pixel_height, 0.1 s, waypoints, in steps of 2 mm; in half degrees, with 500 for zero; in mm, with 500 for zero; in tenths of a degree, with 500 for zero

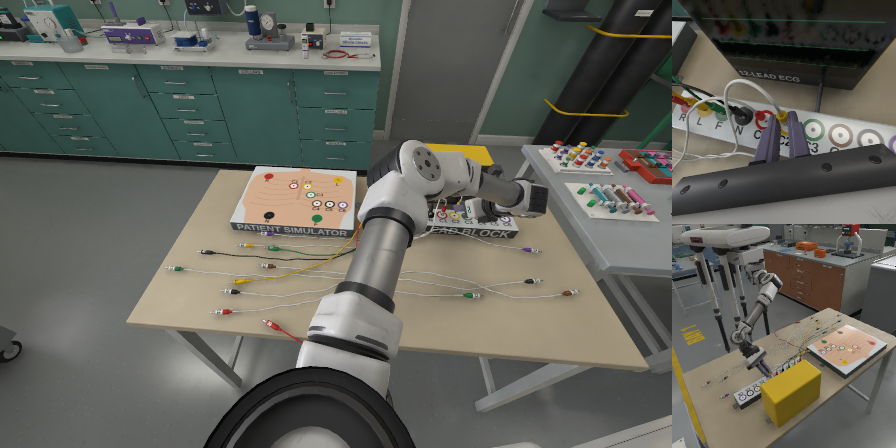R 370 562 583, -20 72 66, 95 -1 31, 11. Base. Camera 1468, 0 74 68, 100 0 0

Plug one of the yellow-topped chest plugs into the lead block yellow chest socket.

R460206453500500500489 B500500500
